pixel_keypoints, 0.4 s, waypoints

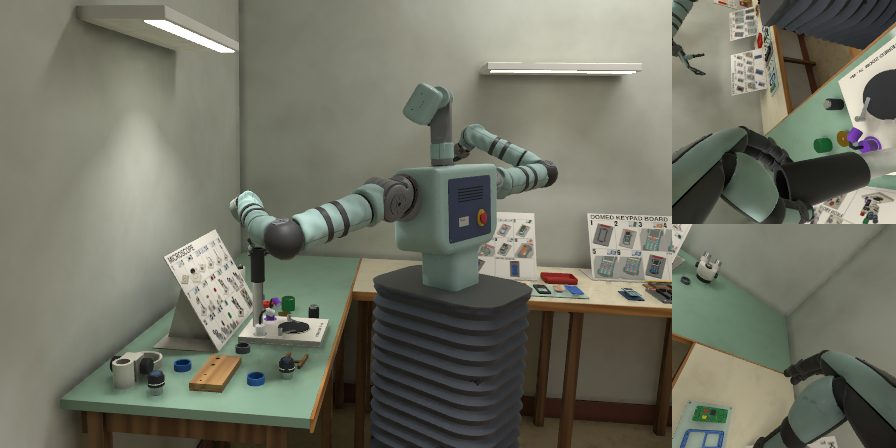R 411 -160 2136, -2 98 18, -78 -13 61, 81, tips 13 -10 103, 18 89 104, 3 90 105. L -229 83 1683, -40 71 58, -78 7 -62, 34, tips 13 -11 104, 19 -59 105, 5 -57 105. Base. Camera 631, 2 -98 -17

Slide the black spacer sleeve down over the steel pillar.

R609388500t500500500i500500500m500500500 L436539509417581512428579506t502478495i499512497m500511496 B500500500
